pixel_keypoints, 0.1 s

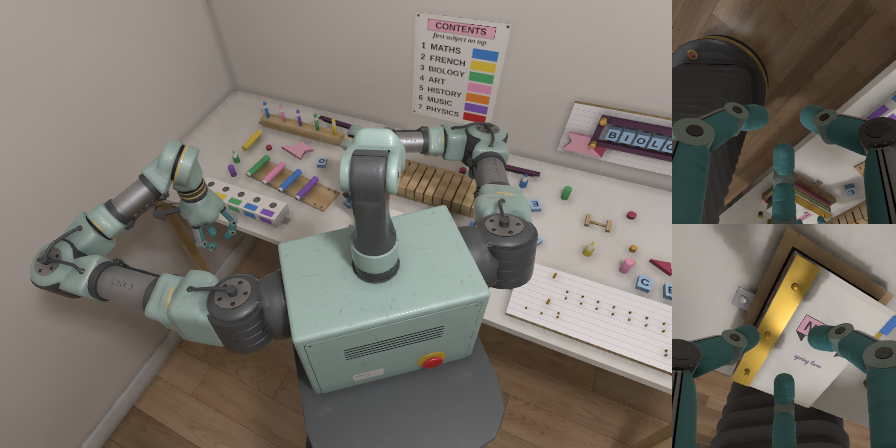R 83 -38 1188, 11 62 78, 87 32 -38, 43, tips 0 -30 147, 25 15 147, -26 15 147. L -280 30 1028, 11 63 77, -68 -52 52, 29, tips 0 23 147, 19 -11 147, -20 -11 147. Base. Camera 996, -10 -63 -77

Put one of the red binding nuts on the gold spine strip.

R541406491532447496554462488t500500500i501500500m500500500 L364467500375508502388527498t500500500i500500500m500500500 B500500500
